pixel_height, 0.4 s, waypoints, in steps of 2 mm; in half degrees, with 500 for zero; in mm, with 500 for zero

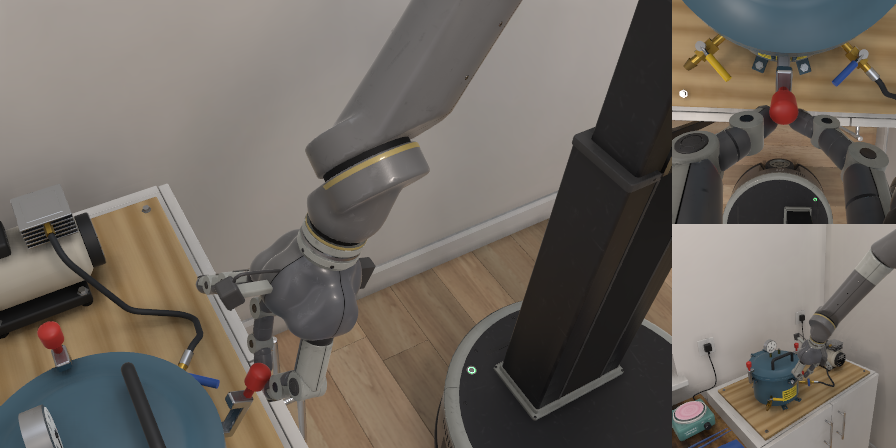R -66 664 406, -34 93 -16, -46 -1 89, 8, tips 0 -17 176, 30 123 158, 0 14 178, -30 123 158. Camera 1622, 0 73 68, 100 0 0

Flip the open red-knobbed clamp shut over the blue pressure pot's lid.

R243367491500501501492t500505499i500502499m500499500r500502499
